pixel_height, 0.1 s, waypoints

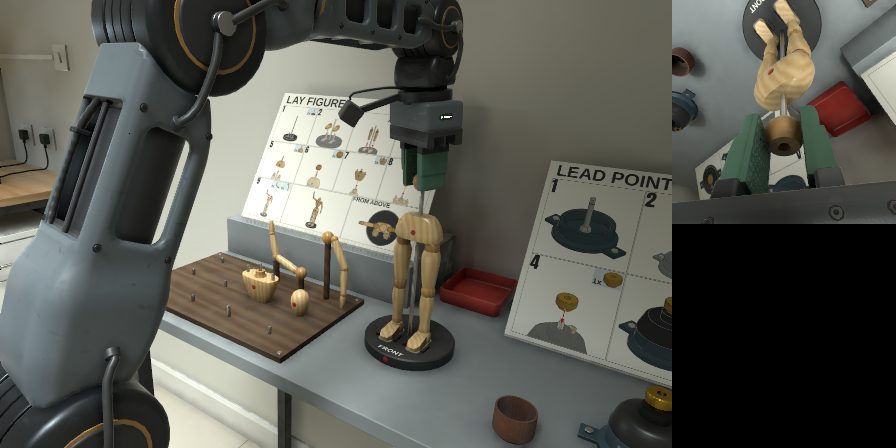R 124 135 637, 8 100 3, -38 0 92, 27. Base. Camera 387, 1 31 95, 100 -3 0

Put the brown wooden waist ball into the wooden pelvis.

R422182245500501500473 B500500500
